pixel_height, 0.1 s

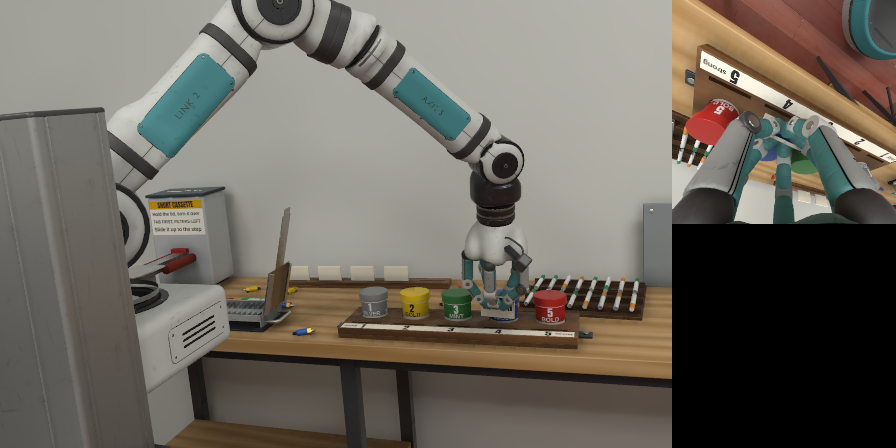R 238 357 1080, 1 98 22, -72 -14 68, 9, tips 0 -12 145, 6 -3 142, 8 8 144, -8 10 144, -13 -2 145. Base. Camera 427, -2 18 98, 100 9 0

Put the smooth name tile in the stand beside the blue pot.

R496303065500499499491t500505497i497502498m494495496r505494495l509501495 B500500500
